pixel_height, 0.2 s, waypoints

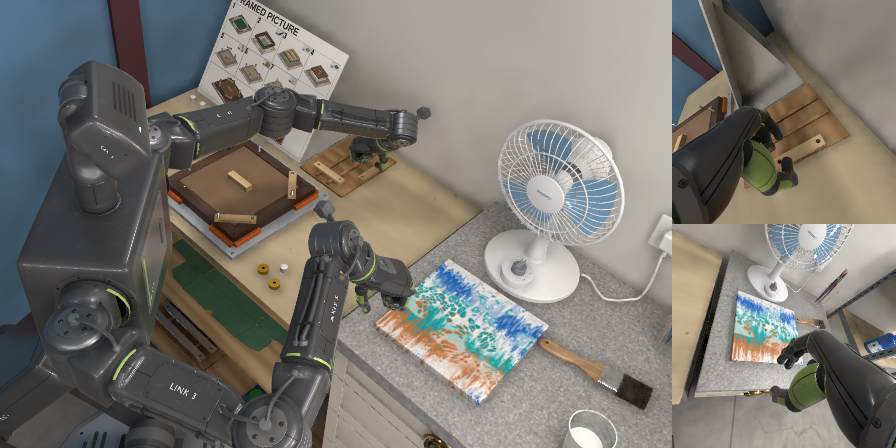R 156 964 792, 0 100 0, 94 0 34, 33, tips 15 23 124, 23 71 125, 6 71 125, -10 40 66, -21 39 60. L 182 1151 1394, 9 99 9, 72 0 -70, 15, tips 17 -26 107, 17 -68 108, 6 -44 75, -10 -40 66, -21 -39 60. Base. Camera 1191, 6 70 71, 100 -8 0

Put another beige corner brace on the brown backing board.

R379302227500500500501t500499500i500501500m500501500r500500500l499500500 L369167029500500500501t500500499i500500500m500500499r500500499l500500499 B500500500
